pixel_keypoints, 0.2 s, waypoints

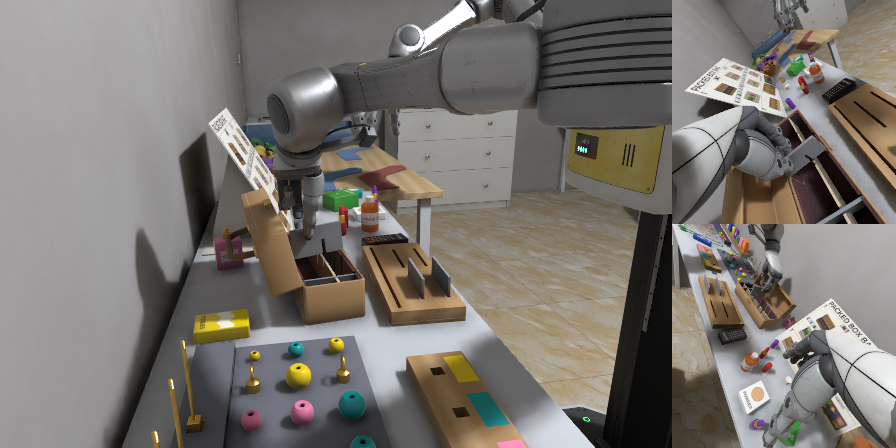R 111 -216 1140, 3 95 31, -73 23 -65, 104, tips 9 -10 133, 25 112 135, 7 113 135, -11 113 131. L -47 8 760, 1 94 34, 22 33 -92, 0, tips 17 -44 134, 26 -60 135, 7 -59 135, -11 -47 60. Base. Camera 354, -3 -95 -31

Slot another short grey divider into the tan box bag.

R545287501 L466400502470514501468507501t498487495i498507497m499505498r500500500 B500500500
